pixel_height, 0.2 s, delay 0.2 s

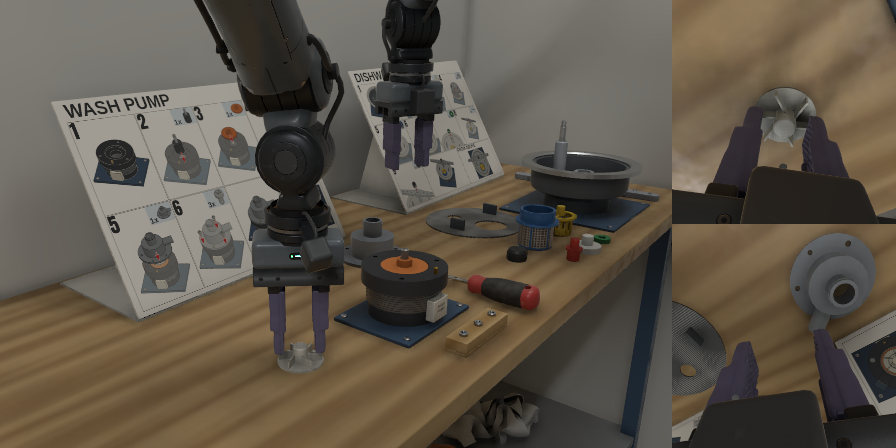R 114 223 1024, 0 100 0, -89 0 -46, 46. L -40 345 652, 0 100 0, 100 0 7, 34. Base. Camera 374, 0 31 95, 100 0 0

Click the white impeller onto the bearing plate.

R406159151 L298341024500500500466 B500500500
